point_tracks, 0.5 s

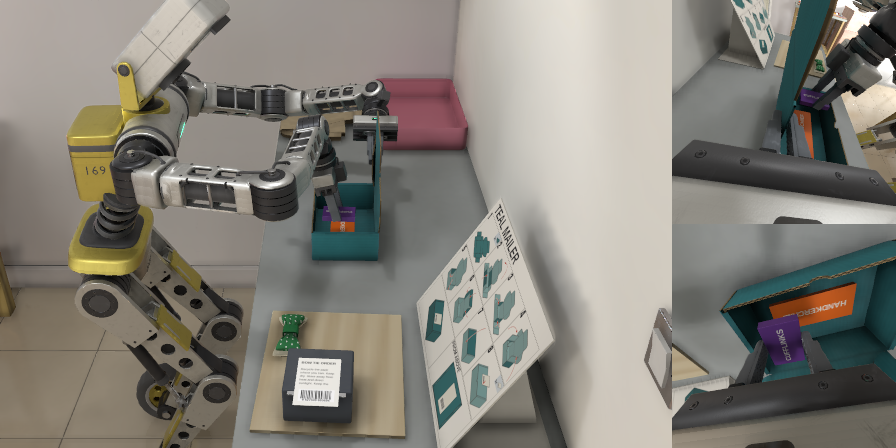R 2 -33 1749, 25 83 49, 6 -52 85, 47. L 96 -160 1833, -3 84 -55, -100 -2 3, 9. Base. Camera 1001, 0 -85 -53
0: (322.2, 163.9, 1.689)
1: (334.9, 216.2, 1.720)
2: (336.7, 201.6, 1.777)
10: (374.3, 120.2, 1.899)
11: (368.2, 157.6, 1.833)
12: (380.1, 157.8, 1.833)
base: (0.000, 0.000, 0.000)

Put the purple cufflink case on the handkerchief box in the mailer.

0: (325.9, 188.9, 1.728)
1: (338.5, 239.1, 1.761)
2: (339.7, 224.2, 1.817)
10: (374.3, 120.2, 1.898)
11: (368.1, 157.6, 1.833)
12: (380.2, 157.8, 1.832)
